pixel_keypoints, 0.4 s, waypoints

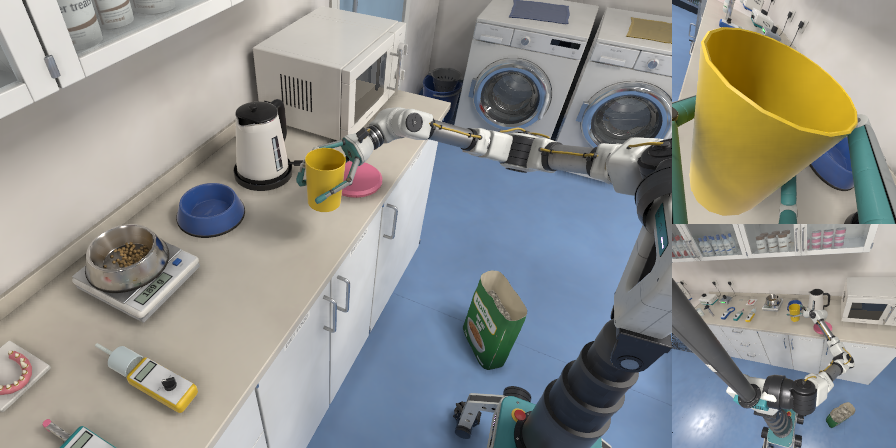R -79 -97 1147, -79 57 -24, -58 -55 60, 47, tips 0 -69 201, 11 6 200, 1 8 197. Base. Camera 1798, 1 -73 -68

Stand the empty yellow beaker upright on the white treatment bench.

R490434536455475549446459541t500517502i498492498m506484495 B500500500
